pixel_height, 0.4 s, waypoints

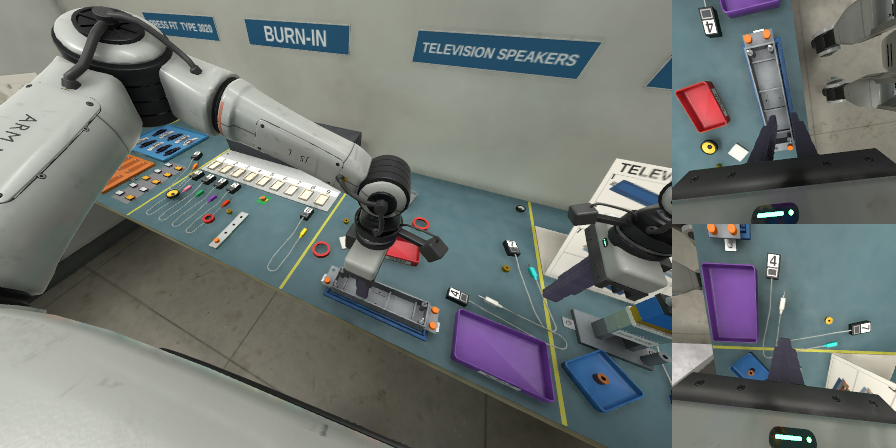R 436 426 200, 0 100 1, 52 0 85, 0. L 62 434 223, 1 100 0, -47 0 -88, 26. Base. Camera 528, 0 74 67, 100 0 0

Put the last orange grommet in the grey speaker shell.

R552292102500500500501 L303260092500500501500 B500500500
